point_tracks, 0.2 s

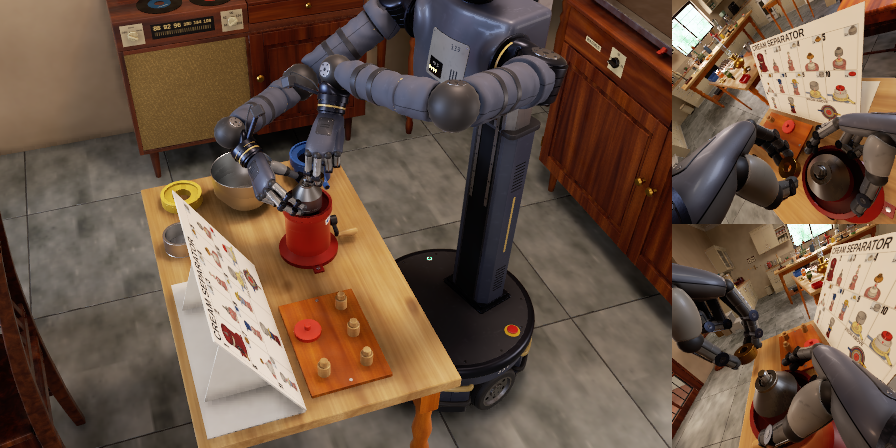R -75 -68 1695, 87 42 27, -9 65 -75, 89, tips 15 -5 124, 23 99 125, 6 99 125, -10 40 66, -21 39 59. L -38 -105 1633, 1 75 66, 25 -64 73, 21, tips 15 -29 123, 24 -66 125, 6 -64 124, -10 -43 56, -22 -41 51. Base. Camera 1228, 0 -75 -66
0: (253.4, 169.0, 1.664)
1: (304.4, 178.0, 1.736)
2: (298.4, 208.3, 1.655)
3: (0.015, -0.005, 0.124)
4: (0.023, 0.099, 0.125)
5: (0.006, 0.099, 0.125)
6: (-0.010, 0.040, 0.066)
7: (-0.021, 0.039, 0.059)
10: (316.0, 127.7, 1.554)
11: (319.8, 168.7, 1.648)
12: (314.7, 179.9, 1.618)
13: (0.015, -0.029, 0.123)
14: (0.024, -0.066, 0.125)
15: (0.006, -0.064, 0.124)
16: (-0.010, -0.043, 0.056)
17: (-0.022, -0.041, 0.051)
base: (0.000, 0.000, 0.000)

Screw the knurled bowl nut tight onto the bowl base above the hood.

0: (253.5, 169.2, 1.663)
1: (304.5, 178.1, 1.736)
2: (298.5, 208.4, 1.654)
3: (0.015, -0.004, 0.124)
10: (305.6, 121.8, 1.566)
11: (308.9, 164.7, 1.655)
12: (305.5, 171.8, 1.635)
13: (0.018, -0.043, 0.119)
14: (0.022, -0.057, 0.123)
15: (0.006, -0.060, 0.123)
16: (-0.010, -0.042, 0.056)
17: (-0.021, -0.041, 0.052)
